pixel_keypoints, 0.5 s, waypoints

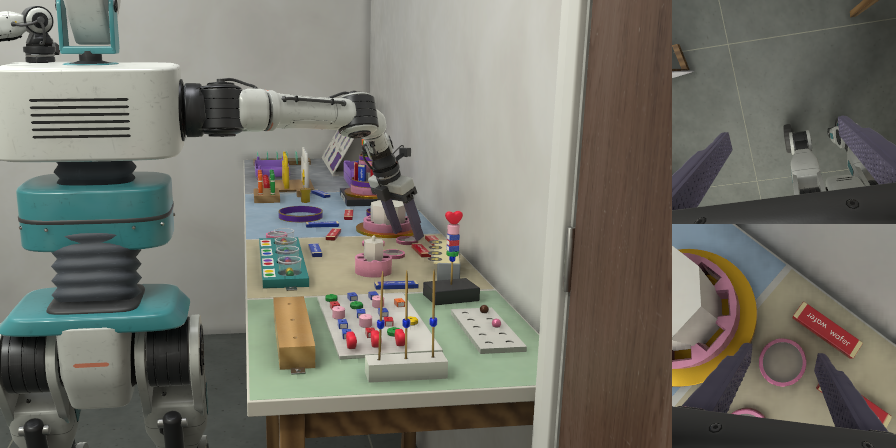R 190 19 2086, 32 83 46, 60 19 -78, 76. L -672 -207 1831, 0 97 24, 99 -3 12, 128. Base. Camera 556, 0 -97 -24

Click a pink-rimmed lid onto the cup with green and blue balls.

R557458501560511497579520505 L208288500 B500500500
